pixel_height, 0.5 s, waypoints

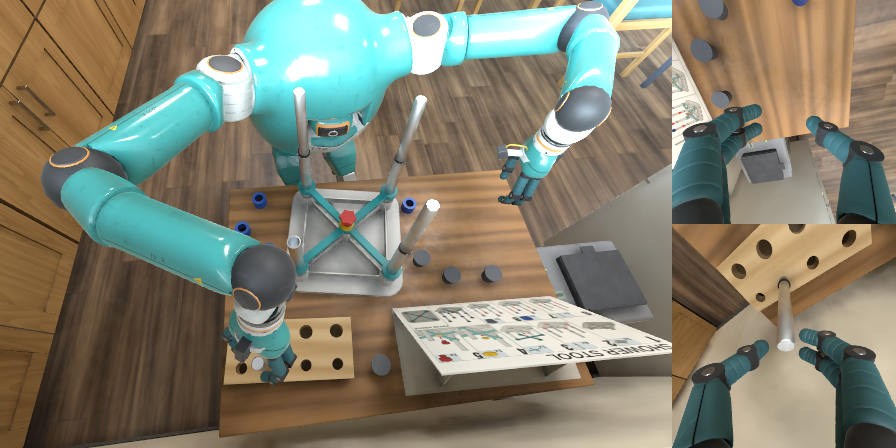R -107 553 24, -17 93 -33, 89 1 -45, 33, tips 0 -25 145, 12 25 146, -12 24 146. L 423 589 399, 1 100 1, 13 -1 99, 49, tips 0 34 145, 12 -32 146, -12 -32 146. Base. Camera 787, 3 89 45, 100 -4 0

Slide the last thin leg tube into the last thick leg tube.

R259360207500500500467t500512499i500489499m500489499 L506185198500500500501t500500500i500500500m500500500 B500500500
